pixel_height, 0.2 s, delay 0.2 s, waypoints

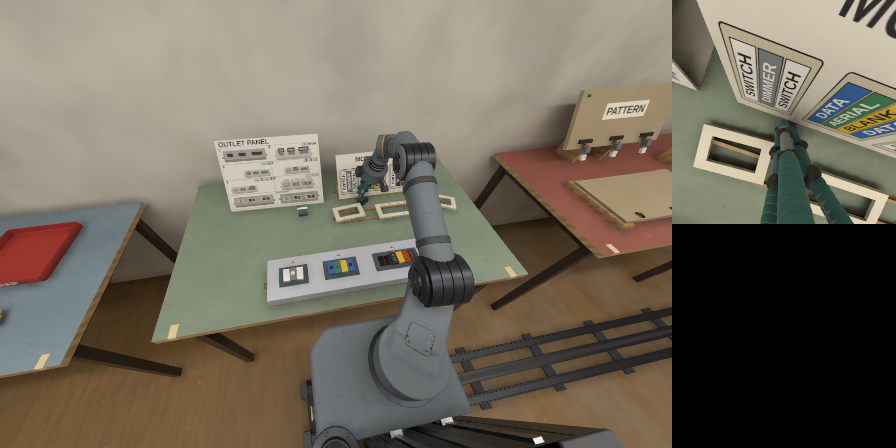R 114 717 757, -21 95 22, 31 -15 94, 8. Base. Camera 761, 0 78 63, 100 0 0

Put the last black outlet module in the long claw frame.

R362194033500500500501 B500501500
